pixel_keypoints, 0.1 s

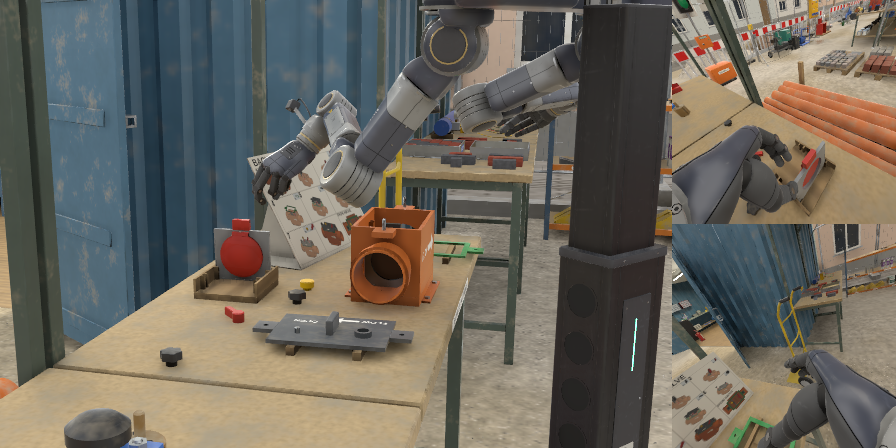R 423 -245 2115, -81 53 25, 16 -22 96, 96, tips 15 -12 123, 21 106 124, 4 106 125, -13 107 122, -28 104 102. L -147 -62 1828, -29 82 49, 69 -17 70, 28, tips 15 -25 124, 24 -68 125, 7 -68 125, -10 -40 66, -21 -39 60. Base. Camera 544, 0 -98 -21

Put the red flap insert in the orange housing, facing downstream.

R706315500666358500664351500 L437390512423458505414463503t500500500m500500500r500500499l500500500 B500500500
